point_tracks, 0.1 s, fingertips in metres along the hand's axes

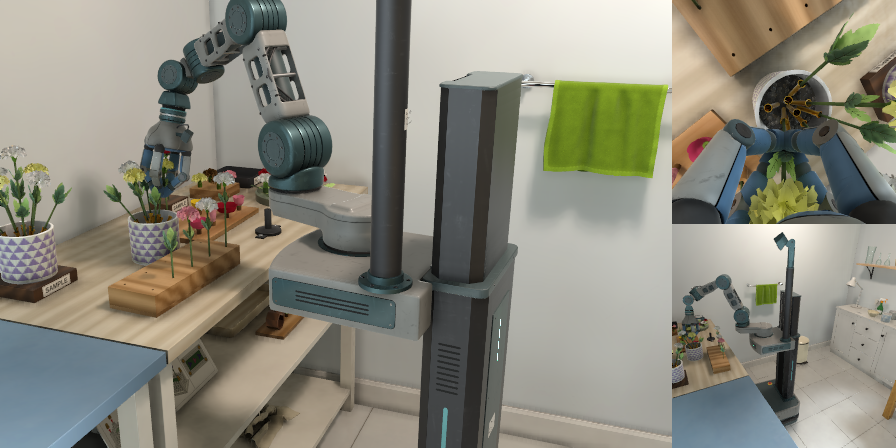R -400 -76 1628, -17 98 9, -97 -18 15, 0, tips 0 -7 154, 7 0 154, 0 9 155, -10 0 155. Base. Camera 1385, 1 -95 -31
0: (168.3, 138.2, 1.618)
1: (164.7, 190.8, 1.627)
2: (156.6, 189.3, 1.630)
3 thumb: (0.000, -0.007, 0.154)
4 index: (0.007, 0.000, 0.154)
5 middle: (0.000, 0.009, 0.155)
6 ring: (-0.010, 0.000, 0.155)
base: (0.000, 0.000, 0.000)

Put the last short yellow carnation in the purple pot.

0: (167.6, 139.1, 1.618)
1: (164.3, 191.8, 1.626)
2: (156.1, 190.4, 1.629)
3 thumb: (0.000, -0.008, 0.154)
4 index: (0.008, 0.000, 0.154)
5 middle: (0.000, 0.010, 0.154)
6 ring: (-0.011, 0.000, 0.154)
